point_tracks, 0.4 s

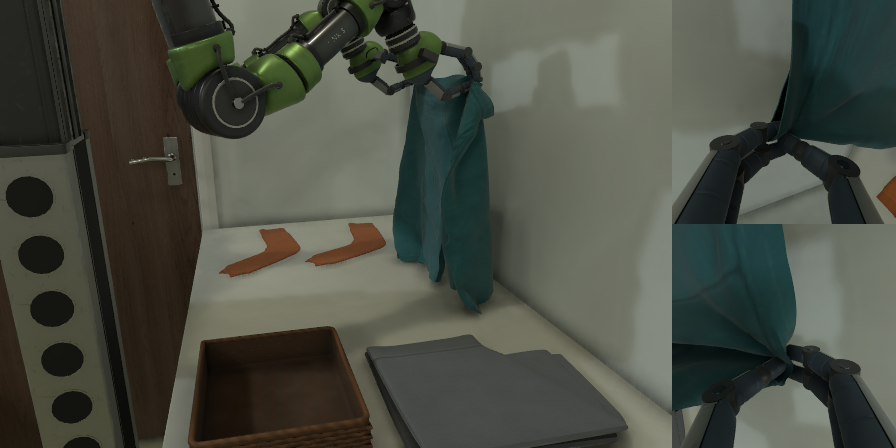R 251 -267 939, 89 28 37, 35 -92 -15, 0, tips 0 -6 141, 12 9 146, -12 8 145. L 172 -337 1179, 88 28 38, -35 92 15, 0, tips 0 2 141, 12 -7 145, -12 -2 143. Base. Camera 469, -3 -96 -28
0: (416.2, 55.0, 0.895)
1: (467.2, 85.9, 0.941)
2: (471.3, 75.6, 0.938)
3: (0.000, -0.006, 0.141)
4: (0.012, 0.009, 0.146)
5: (-0.012, 0.008, 0.145)
10: (364.1, 59.4, 1.134)
11: (406.5, 83.9, 1.180)
12: (409.7, 75.7, 1.177)
13: (0.000, 0.002, 0.141)
14: (0.012, -0.007, 0.145)
15: (-0.012, -0.002, 0.143)
base: (0.000, 0.000, 0.000)

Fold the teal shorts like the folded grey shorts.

0: (412.0, 56.1, 0.905)
1: (462.3, 87.4, 0.950)
2: (466.5, 77.3, 0.948)
3: (0.000, 0.008, 0.134)
4: (0.012, -0.007, 0.138)
5: (-0.012, -0.006, 0.138)
10: (361.8, 60.2, 1.145)
11: (403.6, 85.3, 1.191)
12: (406.8, 77.2, 1.189)
13: (0.000, -0.012, 0.133)
14: (0.012, 0.009, 0.137)
15: (-0.012, 0.009, 0.138)
